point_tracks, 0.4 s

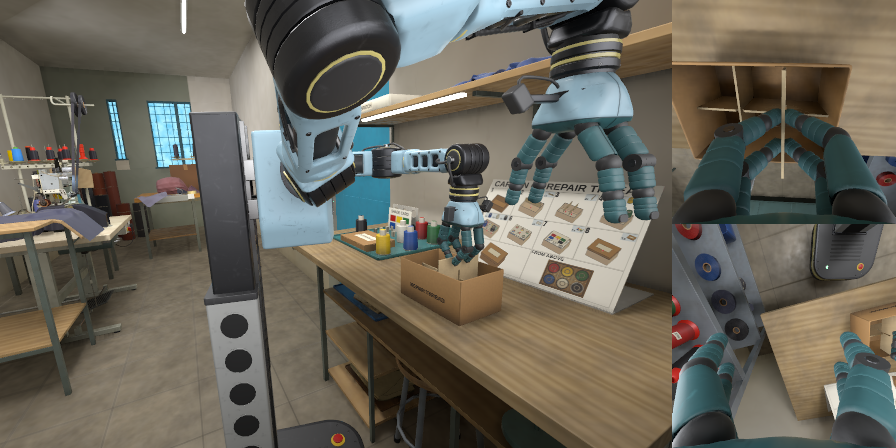R 273 -28 361, 4 98 20, -20 -19 96, 112, tips 19 -66 131, 19 66 131, -19 66 131, -19 -66 131. L 283 77 704, 3 97 23, 45 20 -87, 0, tips 19 6 130, 19 -7 131, -19 -8 131, -19 6 131. Base. Camera 354, -5 -98 -20
0: (579.6, 89.9, 0.336)
1: (630.5, 207.0, 0.297)
2: (523.1, 193.4, 0.424)
3: (0.019, -0.066, 0.131)
4: (0.019, 0.066, 0.131)
5: (-0.019, 0.066, 0.131)
6: (-0.019, -0.066, 0.131)
10: (461.9, 205.1, 0.676)
11: (461.8, 258.0, 0.696)
12: (454.9, 255.5, 0.713)
13: (0.019, 0.006, 0.130)
14: (0.019, -0.007, 0.131)
15: (-0.019, -0.008, 0.131)
16: (-0.019, 0.006, 0.131)
base: (0.000, 0.000, 0.000)

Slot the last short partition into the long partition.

0: (579.6, 90.0, 0.336)
1: (630.7, 207.0, 0.297)
2: (523.2, 193.5, 0.424)
10: (461.3, 218.8, 0.683)
11: (461.3, 270.8, 0.702)
12: (454.4, 268.0, 0.719)
13: (0.019, -0.009, 0.122)
14: (0.019, 0.016, 0.116)
15: (-0.019, 0.016, 0.116)
16: (-0.019, -0.018, 0.116)
